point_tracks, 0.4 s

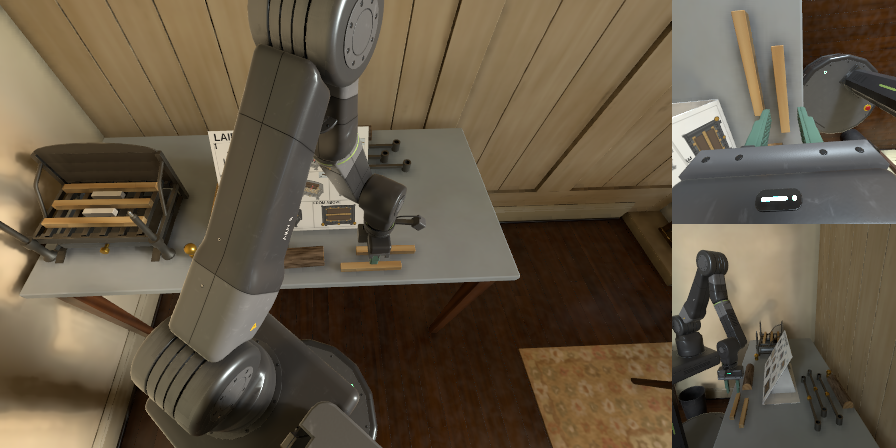R 95 73 805, 0 56 83, 4 83 -56, 36. Base. Camera 809, 0 -55 -83
0: (377.4, 225.9, 0.706)
1: (370.9, 242.0, 0.821)
2: (373.2, 261.3, 0.790)
base: (0.000, 0.000, 0.000)

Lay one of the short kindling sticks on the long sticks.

0: (376.8, 235.2, 0.746)
1: (370.7, 249.3, 0.861)
2: (372.8, 267.9, 0.830)
